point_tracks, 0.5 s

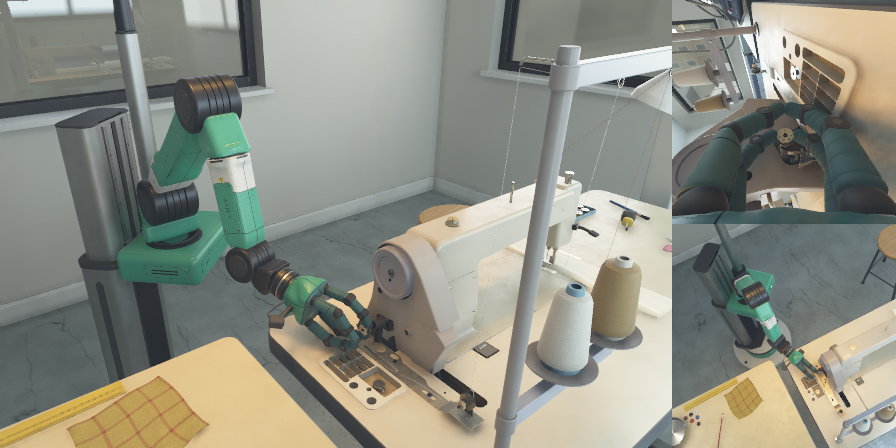R 38 194 910, 81 50 -32, -20 74 65, 0, tips 18 -6 146, 18 7 146, -18 17 147, -18 -15 146. Camera 601, -1 -91 -42
0: (303.2, 296.0, 0.948)
1: (357.9, 329.5, 0.903)
2: (355.4, 336.3, 0.916)
3: (0.018, -0.006, 0.146)
4: (0.018, 0.007, 0.146)
5: (-0.018, 0.017, 0.147)
6: (-0.018, -0.015, 0.146)

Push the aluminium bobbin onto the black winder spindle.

0: (306.0, 294.7, 0.952)
1: (360.7, 328.1, 0.907)
2: (358.1, 334.9, 0.920)
3: (0.018, -0.003, 0.145)
4: (0.018, 0.004, 0.144)
5: (-0.018, 0.012, 0.145)
6: (-0.018, -0.010, 0.146)
